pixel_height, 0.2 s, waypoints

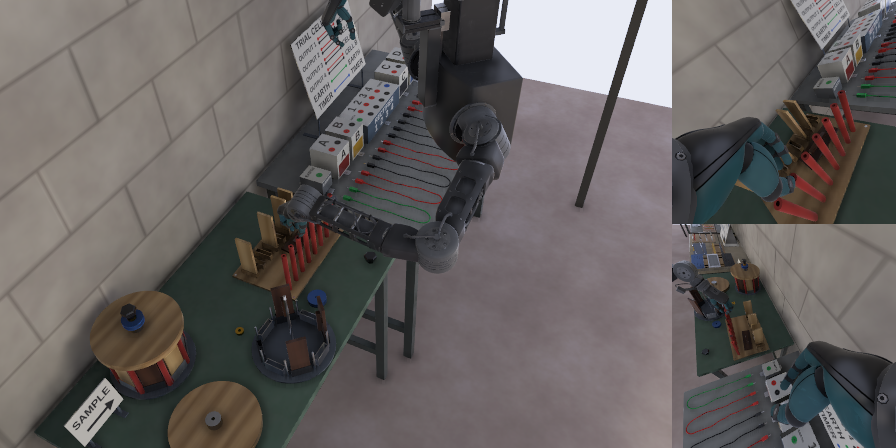R -24 937 1735, 44 88 -17, -88 38 -29, 13, tips 15 27 125, 15 66 126, 6 43 74, -10 40 66. L -185 1247 1219, 0 100 0, 54 0 -84, 17, tips 15 -33 123, 23 -64 124, 6 -65 124, -10 -40 63. Base. Camera 1434, -4 71 70, 100 6 0

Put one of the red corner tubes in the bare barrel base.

R345038496t500500500i500500500m500500499r500500500 L297231177500500500509t500507501i501497501m500498502r500500503
